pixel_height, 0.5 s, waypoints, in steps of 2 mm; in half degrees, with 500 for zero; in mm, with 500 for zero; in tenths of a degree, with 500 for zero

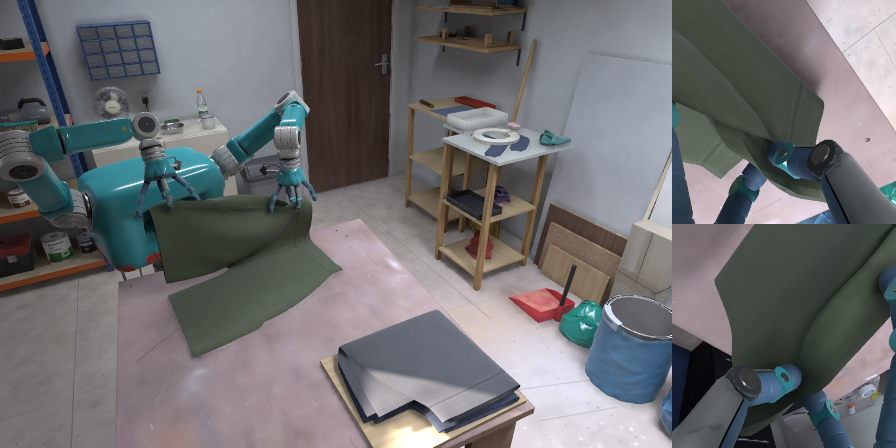R -463 526 1078, 22 91 -36, 47 -42 -78, 1, tips 0 5 119, 75 0 121, 0 20 121, -75 0 122. L -155 624 1267, 0 100 -1, -51 1 86, 0, tips 0 -5 119, 76 0 121, 0 -19 120, -76 0 121. Base. Camera 1659, -2 48 88, 100 4 0

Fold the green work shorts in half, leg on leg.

R164205567500502500499t500523477i500500500m500461468r499500500 L290204517500502500499t500477477i499500500m500537471 B510499506
